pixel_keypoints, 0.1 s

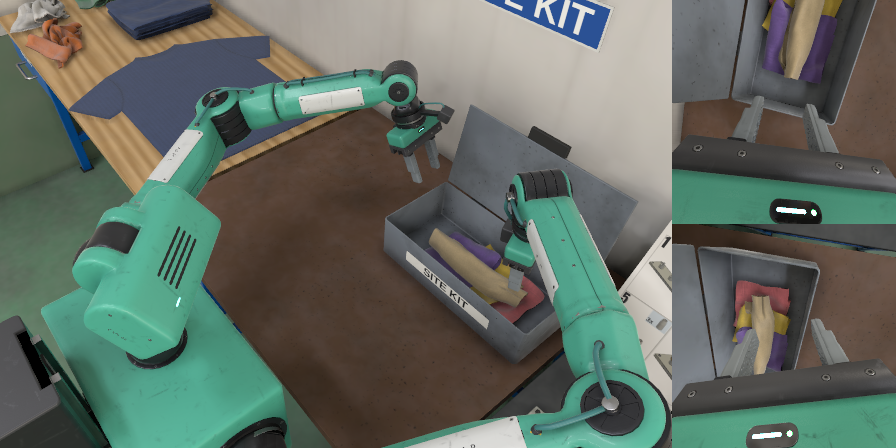R 336 82 1016, 13 61 78, -54 70 -46, 62. L 194 -118 1222, 33 76 55, -73 58 -36, 47. Base. Camera 1012, -2 -70 -71

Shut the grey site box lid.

R687515470685545477673601473 L562332515575414503592391502 B500500500
